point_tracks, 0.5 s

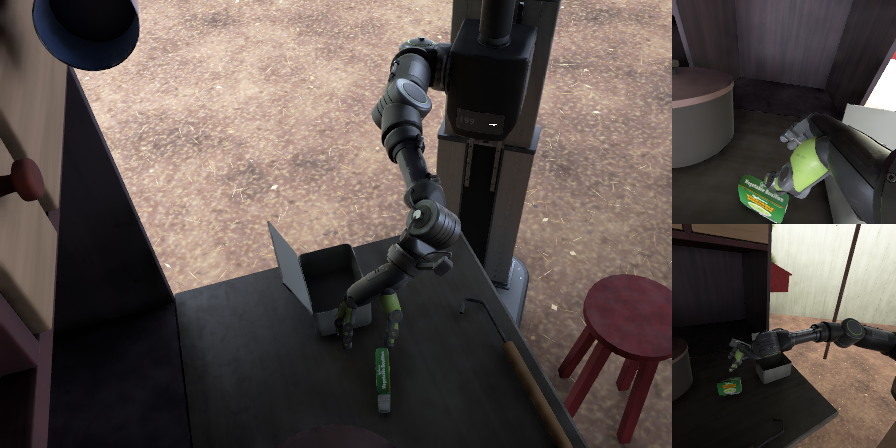R 52 186 987, 2 98 21, -100 2 1, 51, tips 16 17 113, 25 84 113, 6 84 114, -11 85 111, -28 85 96. Camera 1877, -7 -69 -72
0: (365.8, 266.5, 0.962)
1: (388.7, 337.2, 0.987)
2: (344.9, 338.2, 0.987)
3: (0.016, 0.017, 0.113)
4: (0.025, 0.084, 0.113)
5: (0.006, 0.084, 0.114)
6: (-0.011, 0.085, 0.111)
7: (-0.028, 0.085, 0.096)

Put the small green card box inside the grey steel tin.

0: (378.4, 285.9, 0.986)
1: (403.2, 357.4, 0.995)
2: (359.5, 358.7, 0.999)
5: (0.006, 0.083, 0.114)
6: (-0.011, 0.086, 0.111)
7: (-0.028, 0.086, 0.097)
